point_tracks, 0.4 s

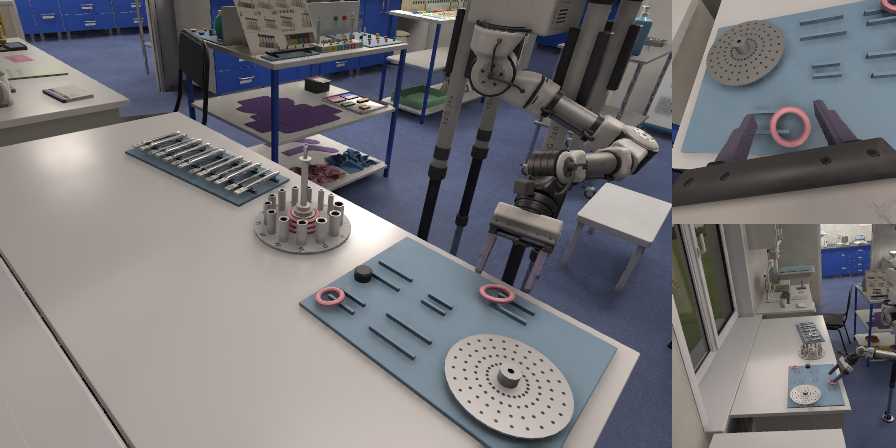R 291 89 780, -46 86 -21, -83 -33 45, 74. Base. Camera 529, 7 -84 -53
0: (528.9, 215.1, 0.806)
1: (531.2, 285.4, 0.759)
2: (477.0, 264.5, 0.801)
base: (0.000, 0.000, 0.000)

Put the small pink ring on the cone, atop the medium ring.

0: (521.4, 224.3, 0.823)
1: (524.7, 292.3, 0.771)
2: (474.1, 274.9, 0.813)
